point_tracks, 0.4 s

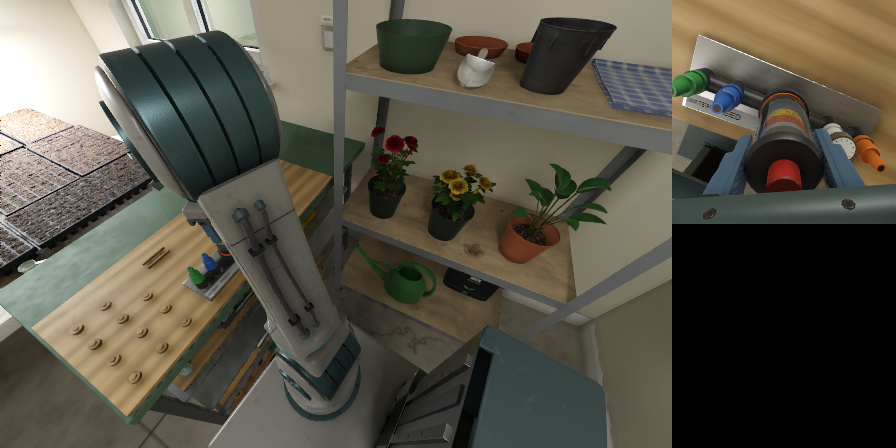R -296 12 644, 0 66 75, 1 -75 66, 54. Base. Camera 1459, 0 -67 -75
0: (200.5, 192.2, 0.554)
1: (214.5, 239.2, 0.619)
2: (223.6, 217.0, 0.668)
base: (0.000, 0.000, 0.000)

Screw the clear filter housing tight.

0: (200.6, 191.8, 0.555)
1: (212.8, 237.2, 0.622)
2: (225.1, 218.6, 0.665)
